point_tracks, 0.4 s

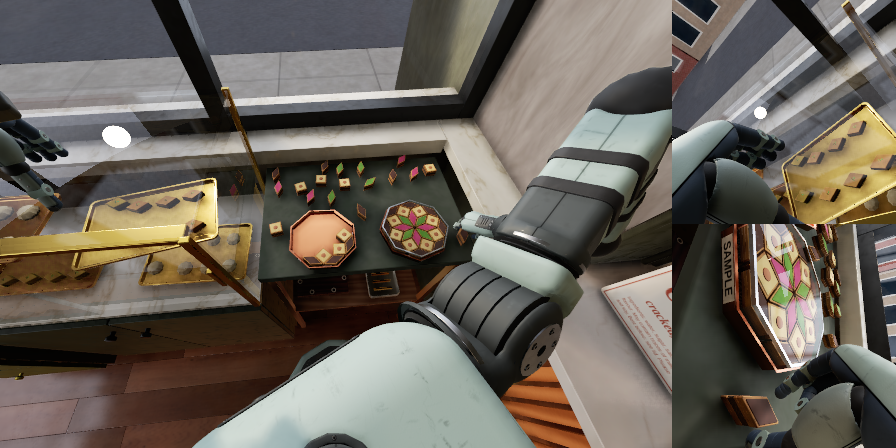R 367 23 680, 22 23 95, -83 -48 30, 21, tips 13 16 104, 12 62 105, 5 36 62, -8 34 55. L -353 -61 301, 0 53 85, 50 74 -46, 81, tips 13 10 103, 18 -89 104, 3 -89 105, -11 -90 102. Base. Head -30 58. Camera 616, 0 -53 -85
0: (480.1, 221.0, 0.566)
1: (472.1, 234.7, 0.674)
2: (457.9, 227.7, 0.686)
3: (0.013, 0.016, 0.104)
4: (0.012, 0.062, 0.105)
5: (0.005, 0.036, 0.062)
6: (-0.008, 0.034, 0.055)
10: (-92.6, 72.4, 0.199)
11: (50.4, 202.2, 0.278)
12: (53.6, 150.2, 0.324)
13: (0.013, 0.010, 0.103)
14: (0.018, -0.089, 0.104)
15: (0.003, -0.089, 0.105)
16: (-0.011, -0.090, 0.102)
base: (0.000, 0.000, 0.000)
head: (-0.522, 1.014)

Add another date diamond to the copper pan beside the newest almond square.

0: (478.2, 223.0, 0.575)
1: (468.9, 235.4, 0.684)
2: (458.3, 230.1, 0.693)
3: (0.013, 0.023, 0.104)
4: (0.013, 0.055, 0.105)
6: (-0.008, 0.034, 0.056)
10: (-92.6, 72.3, 0.199)
11: (50.5, 202.2, 0.278)
12: (53.7, 150.1, 0.324)
